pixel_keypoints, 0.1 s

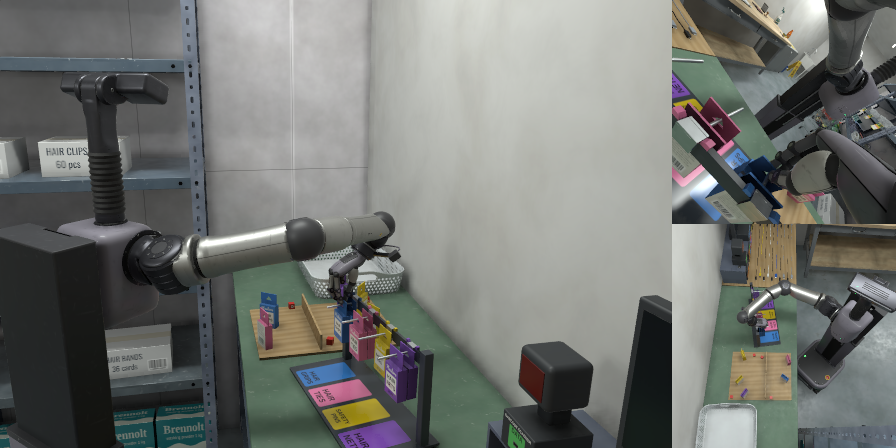R 16 181 1341, -6 97 22, -92 3 -39, 0, tips 12 34 105, 20 45 106, 6 45 105, -8 36 48. Base. Camera 721, 1 -97 -26

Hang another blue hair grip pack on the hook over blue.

R510539501510609501503610501t501509497i499496498m500496498r500500500 B500500500
